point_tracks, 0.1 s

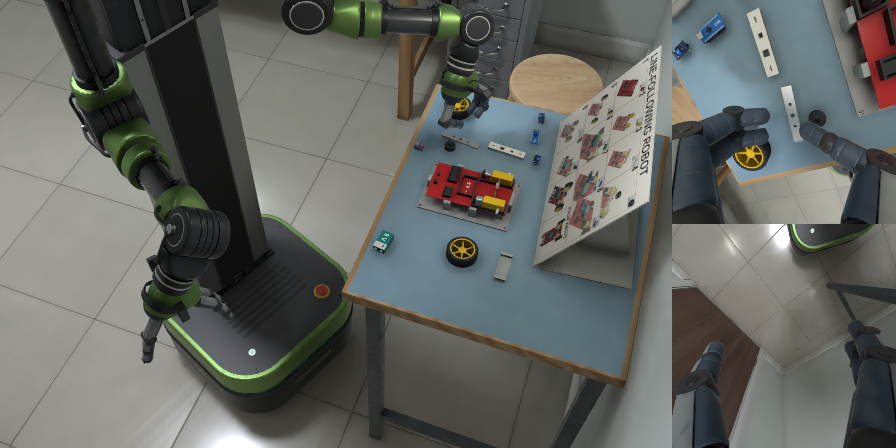R -252 182 1230, 5 60 80, 82 -48 32, 126, tips 0 -75 146, 12 74 147, -12 74 147. L 298 -233 1647, 30 58 75, -75 64 -20, 28, tips 0 23 129, 12 -22 130, -12 -22 131. Base. Camera 2059, -5 -60 -80
0: (169.6, 293.3, 1.134)
1: (146.8, 354.2, 1.207)
2: (223.2, 308.2, 1.253)
3: (0.000, -0.075, 0.146)
4: (0.012, 0.074, 0.147)
5: (-0.012, 0.074, 0.147)
10: (457.7, 81.0, 1.556)
11: (459.4, 126.4, 1.642)
12: (474.5, 113.4, 1.651)
13: (0.000, 0.023, 0.129)
14: (0.012, -0.022, 0.130)
15: (-0.012, -0.022, 0.131)
base: (0.000, 0.000, 0.000)

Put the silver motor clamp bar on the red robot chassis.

0: (169.5, 293.3, 1.134)
1: (146.7, 354.1, 1.207)
2: (223.1, 308.2, 1.253)
10: (467.3, 81.4, 1.561)
11: (460.7, 127.6, 1.647)
12: (471.6, 114.3, 1.667)
14: (0.012, -0.021, 0.130)
15: (-0.012, -0.022, 0.130)
